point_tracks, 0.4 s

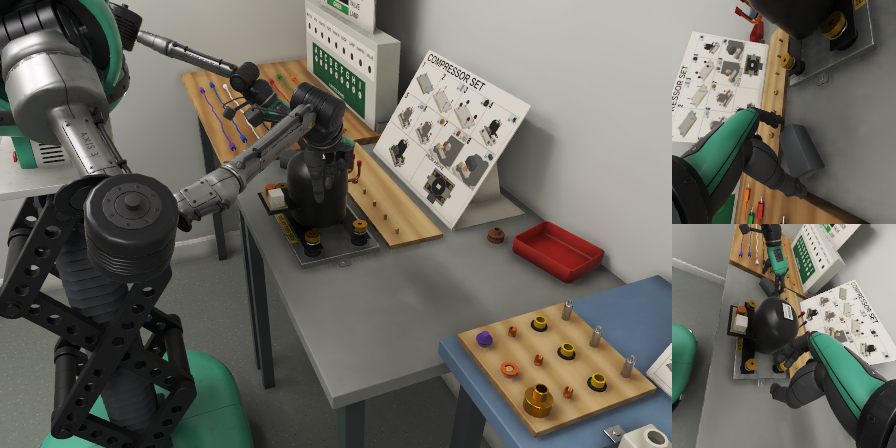R -26 -64 1011, 1 84 55, 14 -54 83, 34, tips 15 22 124, 24 71 125, 6 71 125, -10 40 66, -21 39 59. L -103 -188 1448, 18 63 76, -84 -30 45, 96, tips 15 12 123, 23 -106 124, 6 -107 126, -10 -40 66, -21 -39 60. Base. Camera 1485, -1 -84 -55
0: (319.2, 124.6, 0.946)
1: (318.3, 194.7, 0.989)
2: (323.0, 180.0, 1.034)
3: (0.015, 0.022, 0.124)
4: (0.024, 0.071, 0.125)
5: (0.006, 0.071, 0.125)
6: (-0.010, 0.040, 0.066)
7: (-0.021, 0.039, 0.059)
10: (283.0, 113.4, 1.358)
11: (276.9, 144.3, 1.475)
12: (313.4, 155.3, 1.422)
13: (0.015, 0.012, 0.123)
14: (0.023, -0.106, 0.124)
15: (0.006, -0.107, 0.126)
16: (-0.010, -0.040, 0.066)
17: (-0.021, -0.039, 0.060)
base: (0.000, 0.000, 0.000)

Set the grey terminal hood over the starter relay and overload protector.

0: (319.2, 124.6, 0.946)
1: (318.3, 194.6, 0.989)
2: (323.0, 180.0, 1.033)
10: (283.5, 120.4, 1.367)
11: (278.9, 151.0, 1.482)
12: (312.1, 161.1, 1.434)
13: (0.015, 0.001, 0.125)
14: (0.023, -0.098, 0.125)
15: (0.006, -0.100, 0.126)
